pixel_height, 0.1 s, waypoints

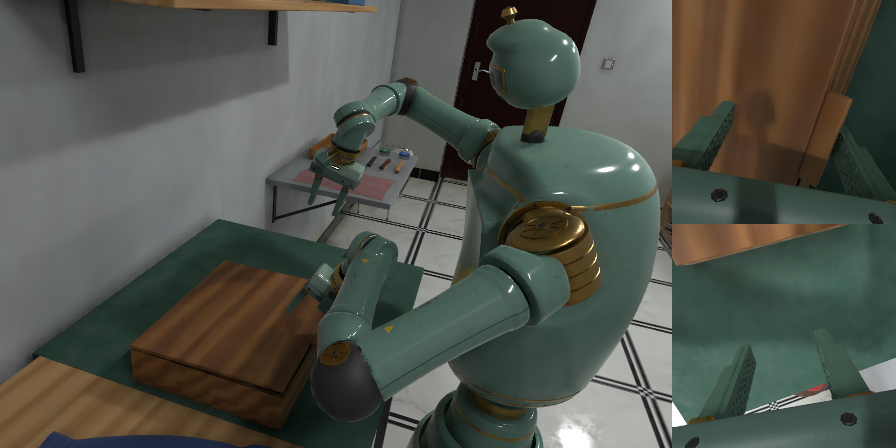R 15 439 1021, -23 97 7, -93 -24 30, 51. L 5 581 760, -48 86 17, 82 50 -26, 81. Base. Camera 688, 4 43 90, 100 -10 0

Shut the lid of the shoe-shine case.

R323204249500500501500 L313311133501500503499 B500500500
